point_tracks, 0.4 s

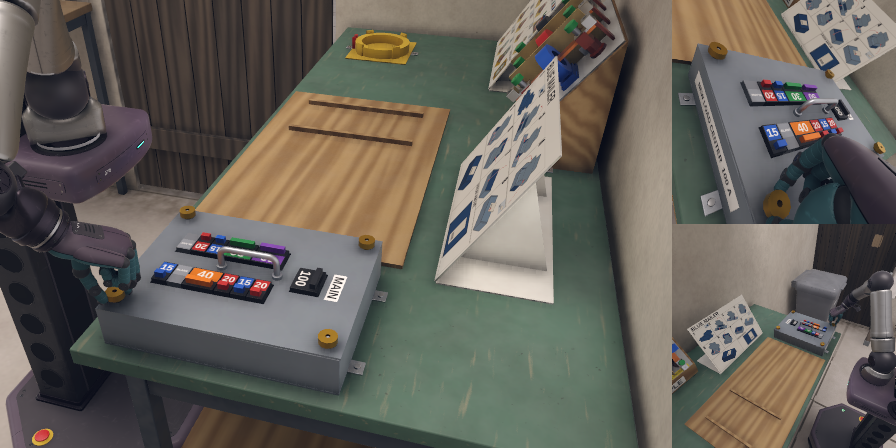R -314 95 888, 0 83 57, 91 -23 34, 10, tips 13 29 125, 18 63 125, 6 45 69, -10 42 62, -22 41 55. Base. Camera 672, 1 -83 -56
0: (96.0, 220.0, 0.821)
1: (103.4, 292.7, 0.883)
2: (124.9, 287.0, 0.894)
3: (0.013, 0.029, 0.125)
4: (0.018, 0.063, 0.125)
5: (0.006, 0.045, 0.069)
6: (-0.010, 0.042, 0.062)
7: (-0.022, 0.041, 0.055)
base: (0.000, 0.000, 0.000)

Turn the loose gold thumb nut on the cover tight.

0: (95.8, 219.7, 0.821)
1: (101.2, 292.9, 0.883)
2: (126.4, 286.2, 0.895)
3: (0.018, 0.025, 0.124)
4: (0.015, 0.069, 0.125)
5: (0.006, 0.045, 0.070)
7: (-0.022, 0.041, 0.054)
